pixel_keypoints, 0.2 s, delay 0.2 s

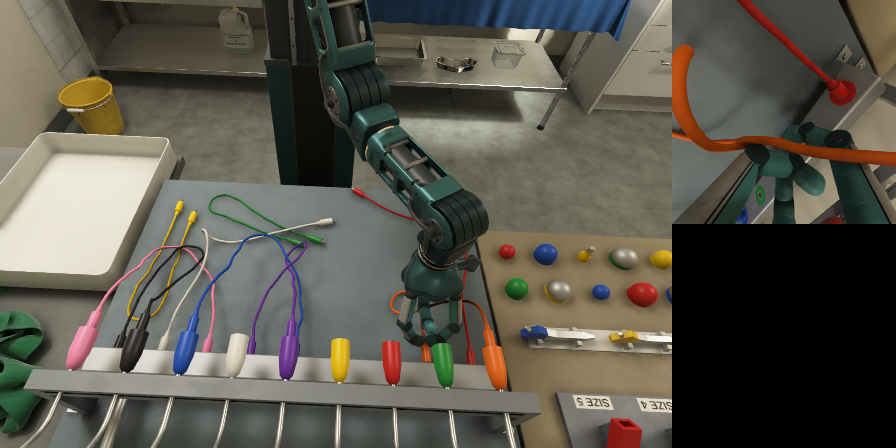R 148 192 638, -3 95 32, 0 32 -95, 16, tips 0 29 106, 8 5 148, -9 5 148. Base. Camera 1526, 3 -61 -79

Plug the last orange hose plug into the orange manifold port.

R596577494584663498590685490t500500500i480488484m520488484 B500500500
